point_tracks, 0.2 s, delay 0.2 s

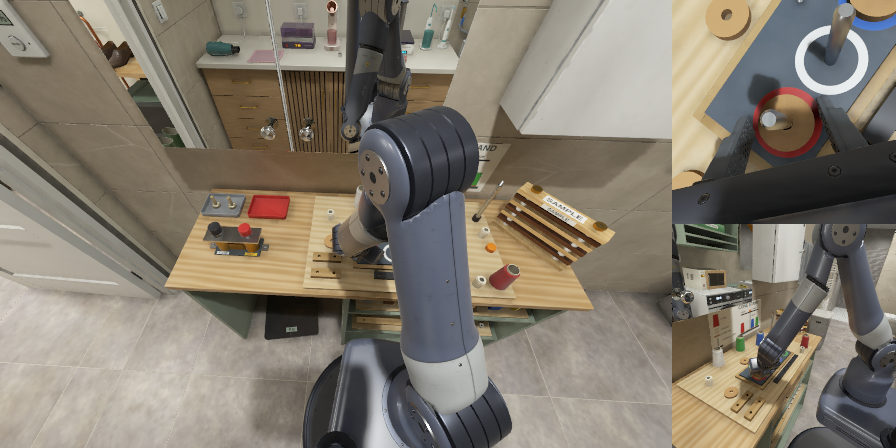R 110 79 782, 37 19 91, 73 54 -42, 62. Base. Camera 718, 0 -60 -80
0: (359.2, 243.9, 0.673)
1: (360.0, 240.9, 0.799)
2: (380.8, 256.3, 0.765)
base: (0.000, 0.000, 0.000)

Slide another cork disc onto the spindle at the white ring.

0: (346.0, 233.6, 0.658)
1: (344.1, 237.4, 0.784)
2: (365.6, 253.8, 0.748)
